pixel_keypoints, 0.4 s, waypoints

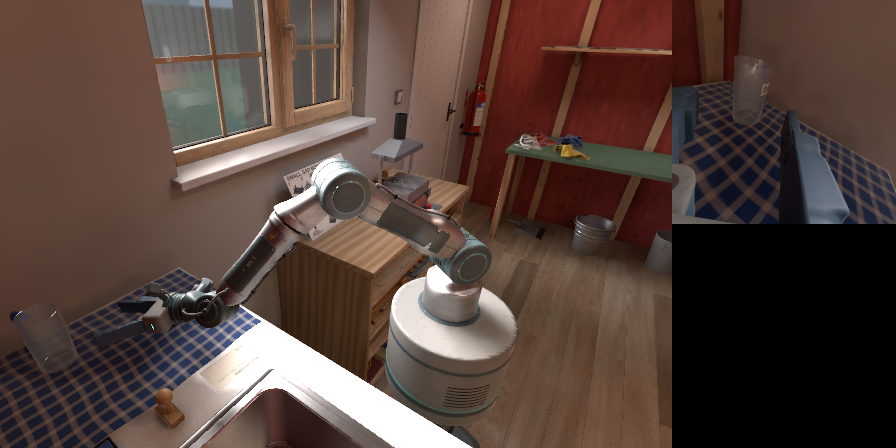R -502 199 854, -97 6 24, 18 -47 86, 90. Base. Camera 822, 1 -88 -48

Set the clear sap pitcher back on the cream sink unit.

R315631466252659462286610466 B500500500
